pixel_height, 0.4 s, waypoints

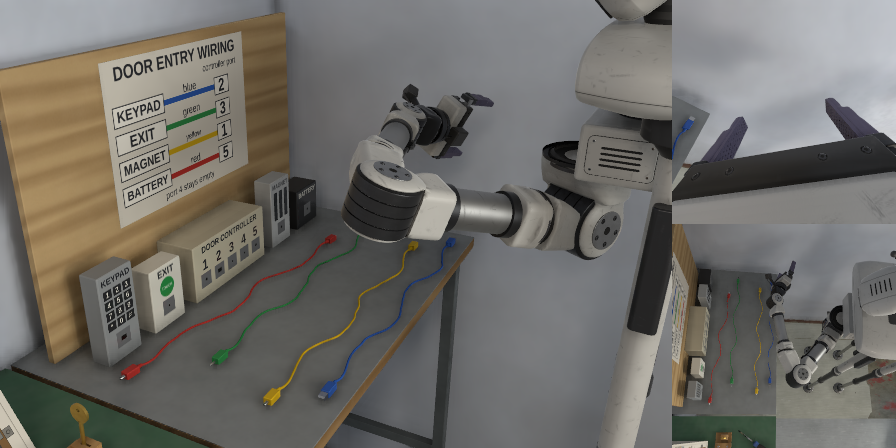R 273 377 1344, 68 22 70, 43 -89 -14, 110. Base. Camera 692, 0 40 92, 100 0 0

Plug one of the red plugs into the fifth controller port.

R400137291470421417500 B500500500
